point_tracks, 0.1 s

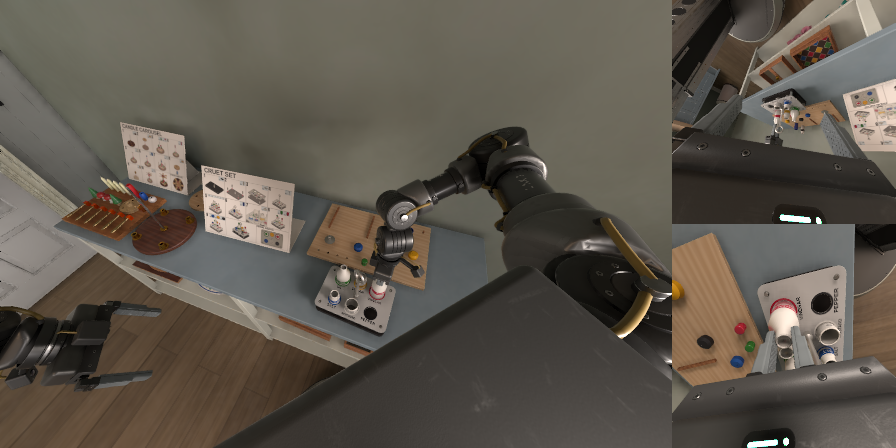R 144 171 718, 0 65 76, -38 71 -60, 21. L -375 234 452, 54 38 75, -33 -72 61, 110. Base. Camera 815, 0 -65 -76
0: (387.0, 256.9, 0.627)
1: (382.1, 271.8, 0.730)
2: (378.7, 282.7, 0.706)
10: (59.7, 340.8, 0.362)
11: (152.3, 309.4, 0.491)
12: (140.8, 377.6, 0.412)
base: (0.000, 0.000, 0.000)

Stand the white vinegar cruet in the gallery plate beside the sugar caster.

0: (386.2, 260.8, 0.641)
1: (380.3, 277.2, 0.739)
2: (378.7, 282.5, 0.727)
10: (59.8, 340.7, 0.362)
11: (152.4, 309.3, 0.492)
12: (140.7, 377.5, 0.412)
